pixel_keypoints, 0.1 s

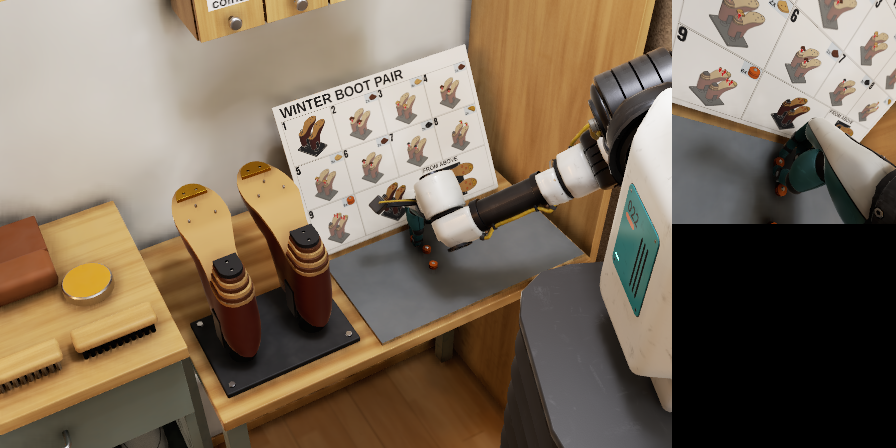R 152 22 1657, 4 73 68, -13 -67 73, 4, tips 15 34 124, 15 61 125, 6 44 69, -10 40 61, -21 40 55. Base. Camera 1912, -4 -73 -68

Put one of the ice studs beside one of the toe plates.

R579446500579521501577512499t500504499i500496499m500500498r500501498l500501498 B500500500
